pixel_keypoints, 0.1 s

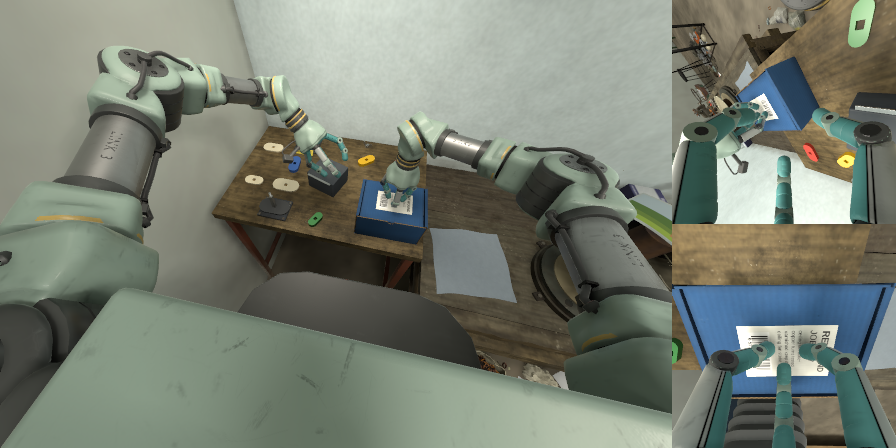R 187 -82 717, 1 53 85, 74 57 -36, 26, tips 0 -21 148, 19 18 149, -14 8 147. L -4 -169 670, 60 62 51, -75 21 63, 74, tips 0 45 147, 39 -23 147, -39 -22 146. Base. Camera 688, 0 -53 -85

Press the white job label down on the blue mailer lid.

R558422516545458510555467515t500497501i498489499m500500500 L471366501486424505511405496t500500500i500500500m500500500 B500500500
